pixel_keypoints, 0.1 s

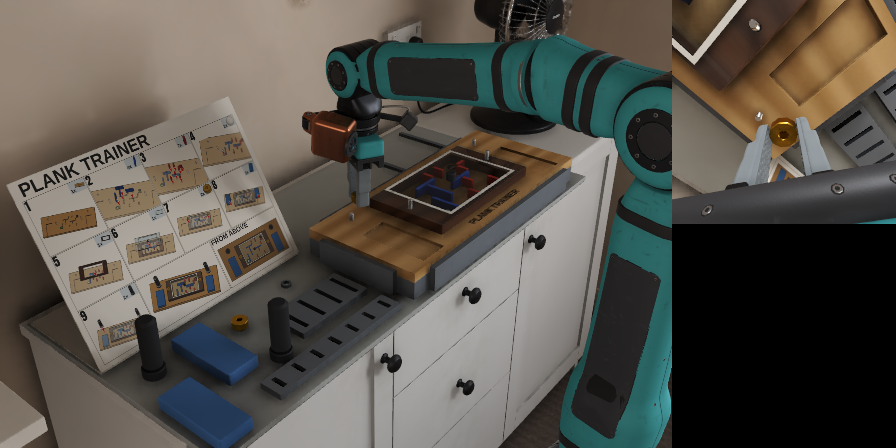R 39 -50 1394, 2 87 50, 33 46 -82, 27. Camera 792, -3 -86 -50

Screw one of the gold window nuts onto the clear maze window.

R555343513553434504558442521
